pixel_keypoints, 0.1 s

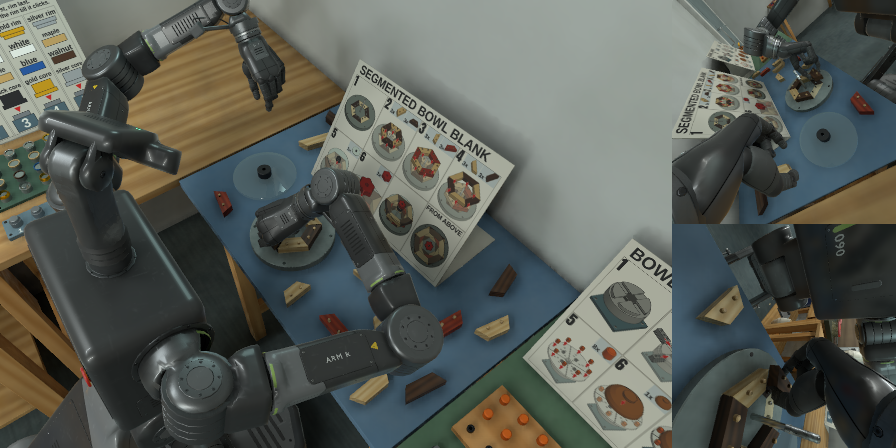R -135 25 1095, -29 15 95, -82 47 -33, 11, tips 15 29 124, 15 64 125, 6 45 62, -10 43 56, -22 41 51. L -170 -287 1193, 0 61 79, -59 -64 49, 22, tips 15 -21 124, 15 -72 125, 6 -44 74, -10 -40 66, -21 -39 60. Base. Camera 931, -1 -61 -79

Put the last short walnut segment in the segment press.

R448504502441513501433519504t501515496i502485495m500500500r500500500l501499501 L420248500423309499430321502t500500500i500500500m500500500r500500499l500500500 B500500500
